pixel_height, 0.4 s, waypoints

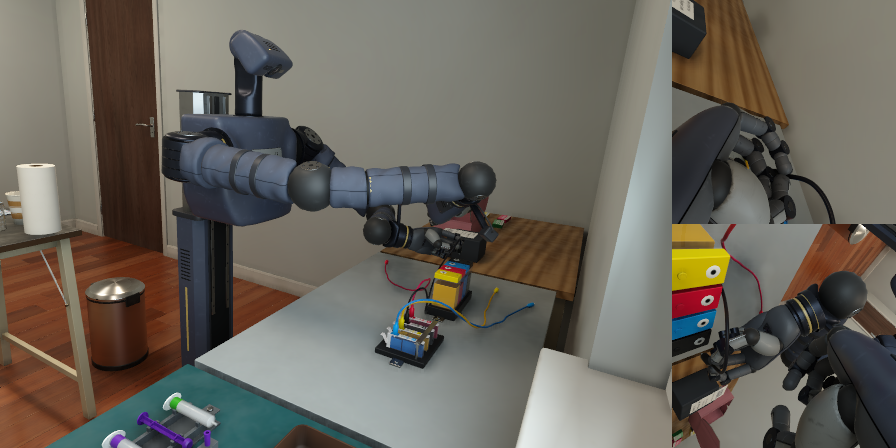R 296 230 1029, 52 23 83, -78 51 35, 6, tips 18 32 107, 18 63 108, 6 44 75, -10 40 66, -21 39 59. L 341 326 1081, 82 18 -54, -54 -7 -84, 0, tips 14 -40 106, 22 -52 108, 6 -34 90, -10 -43 55, -22 -42 50. Base. Camera 469, 1 25 97, 100 -6 0

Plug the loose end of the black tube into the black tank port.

R454214239500500500501t500500500i500501501m500500500r500500500l500500500 L462246143500500500500t504490494i500509494m500497510r500500499l500499500 B500500500
